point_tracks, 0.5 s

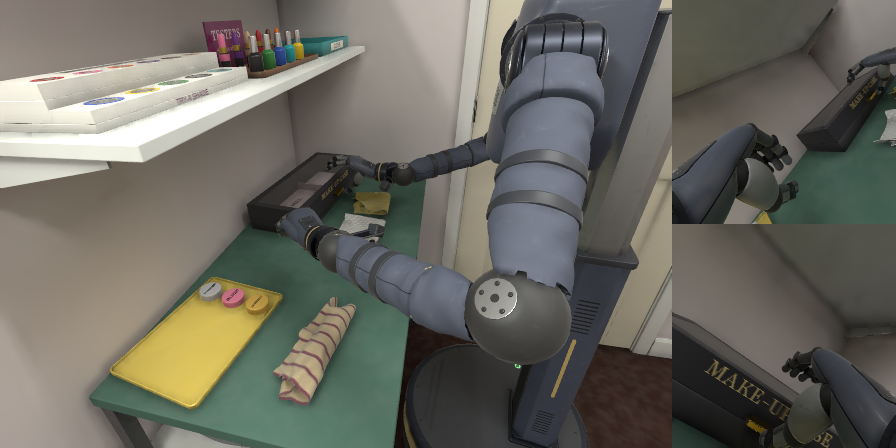R 6 -149 1196, -70 41 58, -60 -78 -18, 82, tips 15 -2 124, 21 95 126, 4 96 125, -13 96 122, -28 97 106. L -79 31 816, -27 40 87, 42 87 -27, 21, tips 15 -29 124, 21 -64 125, 4 -65 125, -13 -65 122, -28 -66 110. Base. Camera 1021, -6 -86 -50
0: (363.5, 160.2, 1.126)
1: (345.8, 190.6, 1.206)
2: (327.4, 166.2, 1.187)
3: (0.015, -0.002, 0.124)
4: (0.021, 0.095, 0.126)
5: (0.004, 0.096, 0.125)
6: (-0.013, 0.096, 0.122)
7: (-0.028, 0.097, 0.106)
10: (311.8, 214.1, 0.711)
11: (303.9, 244.3, 0.810)
12: (297.0, 228.6, 0.821)
13: (0.015, -0.029, 0.124)
14: (0.021, -0.064, 0.125)
15: (0.004, -0.065, 0.125)
16: (-0.013, -0.065, 0.122)
17: (-0.028, -0.066, 0.110)
base: (0.000, 0.000, 0.000)

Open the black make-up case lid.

0: (373.6, 159.2, 1.129)
1: (355.4, 189.3, 1.210)
2: (337.5, 164.8, 1.192)
3: (0.015, -0.001, 0.124)
5: (0.004, 0.096, 0.126)
10: (312.1, 213.4, 0.713)
11: (304.2, 243.6, 0.813)
12: (297.2, 227.9, 0.824)
16: (-0.013, -0.064, 0.122)
17: (-0.028, -0.067, 0.110)
base: (0.021, 0.000, 0.026)
